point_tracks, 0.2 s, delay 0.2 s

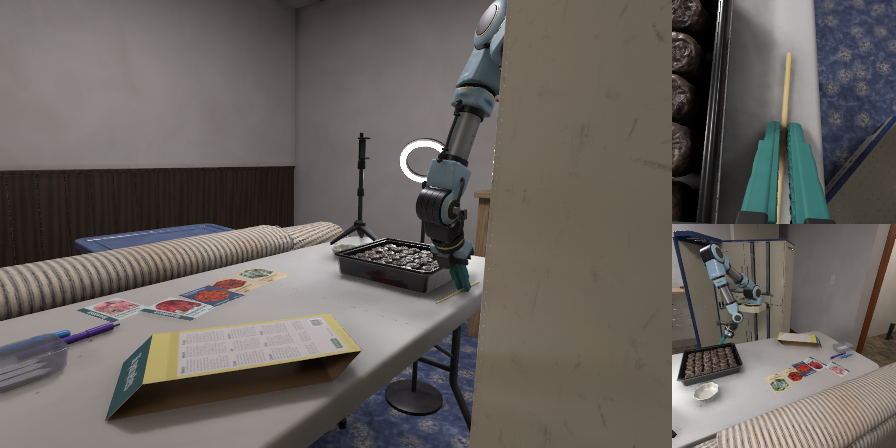R 298 144 952, 38 74 55, 73 13 -67, 7. Camera 313, 2 -98 -17
0: (450.6, 248.2, 0.885)
1: (456.7, 282.9, 0.961)
2: (467.5, 285.6, 0.943)

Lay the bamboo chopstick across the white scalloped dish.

0: (450.0, 243.5, 0.887)
1: (456.3, 278.9, 0.961)
2: (465.8, 281.2, 0.945)
